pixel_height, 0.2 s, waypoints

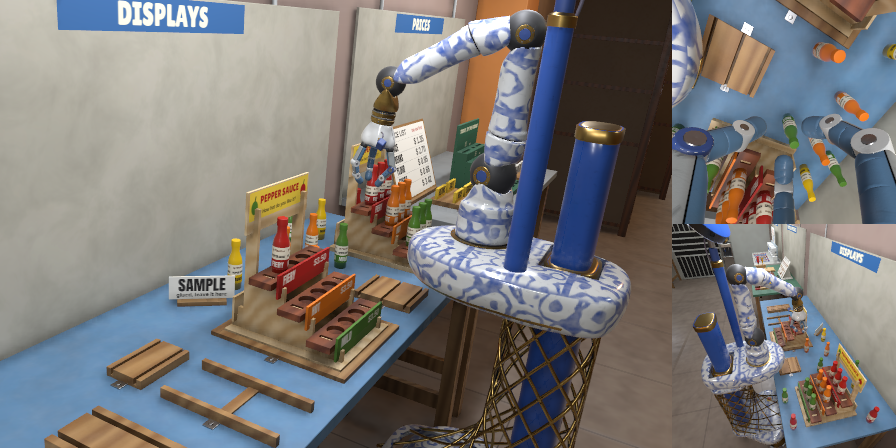R 120 397 1580, -11 99 5, -86 -12 49, 36, tips 0 -26 146, 23 13 146, -23 13 146. Base. Camera 715, 3 32 95, 100 -9 0

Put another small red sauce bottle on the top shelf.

R380175316501502498501t500499500i500500500m500500500 B500500500
